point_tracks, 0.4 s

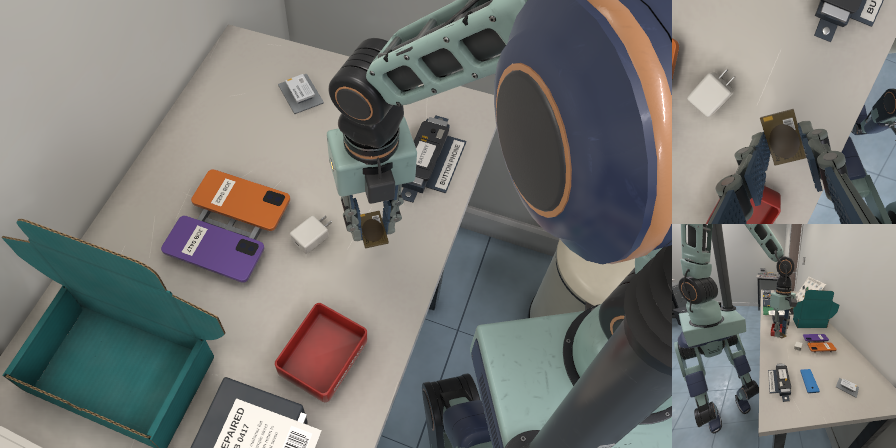R 50 -2 952, 5 51 86, 98 -21 7, 33. Base. Camera 917, -5 -52 -85
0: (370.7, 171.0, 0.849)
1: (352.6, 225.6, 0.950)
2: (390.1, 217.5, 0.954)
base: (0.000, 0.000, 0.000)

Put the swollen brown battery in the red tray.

0: (330.1, 245.0, 0.798)
1: (319.0, 299.6, 0.895)
2: (350.0, 281.5, 0.907)
